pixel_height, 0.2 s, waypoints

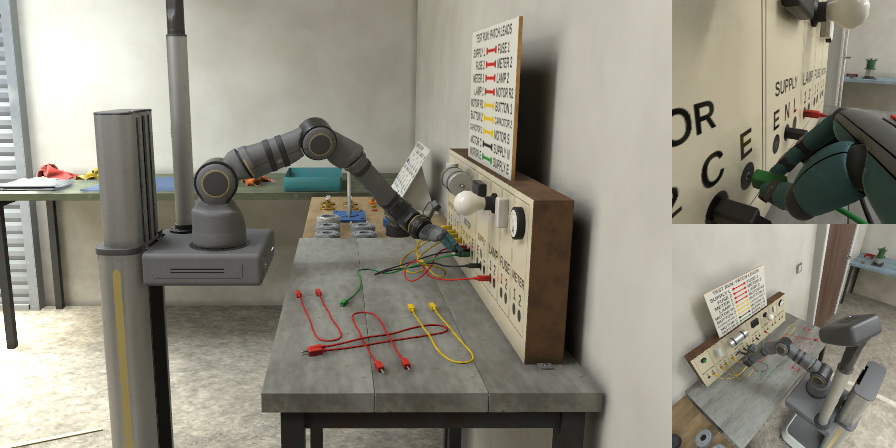R 311 421 1638, 75 63 -21, -3 -28 -96, 0, tips 13 31 104, 13 48 105, 4 34 54. Base. Camera 499, 0 21 98, 100 0 0

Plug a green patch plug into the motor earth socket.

R465252078500500500500t504530484i506471483m500500500 B500500500
